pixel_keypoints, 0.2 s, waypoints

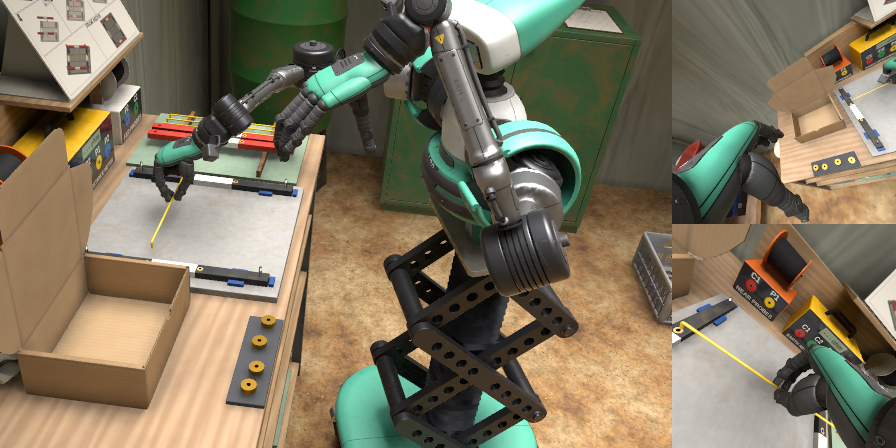R -328 -60 1433, -16 78 60, -98 -17 -3, 1, tips 15 39 124, 24 55 125, 7 55 126, -10 41 62, -21 40 56. L -12 -105 944, -9 83 55, 98 -2 20, 96, tips 15 12 123, 21 -106 124, 4 -106 125, -13 -107 122, -28 -104 102. Base. Camera 1701, 9 -83 -55

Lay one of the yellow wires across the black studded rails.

R337395501339469501332468501t501504499i499497499m500498499r500500500l500500500 L498252501 B500500500
